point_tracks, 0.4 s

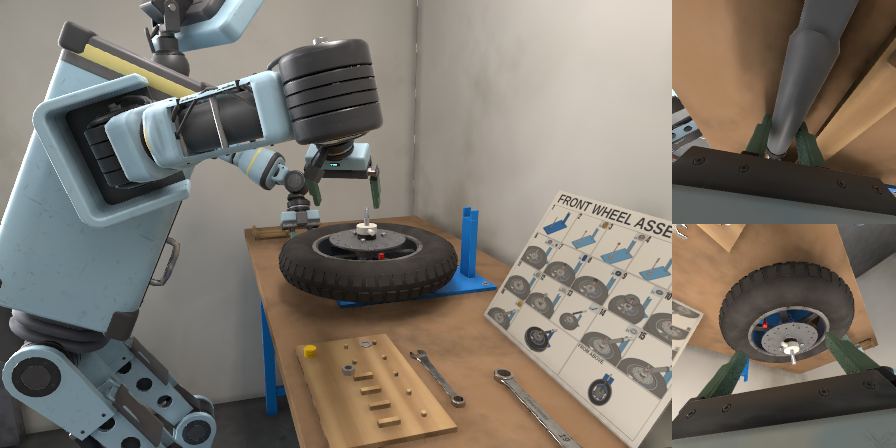R 21 -48 955, 16 71 69, -96 -5 28, 110. L -97 83 1430, 10 98 -16, 97 -6 22, 33. Base. Camera 449, -2 -97 -25
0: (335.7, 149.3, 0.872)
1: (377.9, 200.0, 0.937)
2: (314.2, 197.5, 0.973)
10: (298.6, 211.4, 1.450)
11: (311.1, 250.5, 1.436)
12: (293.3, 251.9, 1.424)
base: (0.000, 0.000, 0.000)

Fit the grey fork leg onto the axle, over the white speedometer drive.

0: (335.4, 149.1, 0.872)
1: (377.6, 199.8, 0.937)
2: (313.9, 197.4, 0.972)
10: (287.2, 209.1, 1.458)
11: (294.1, 248.4, 1.441)
12: (287.3, 249.0, 1.436)
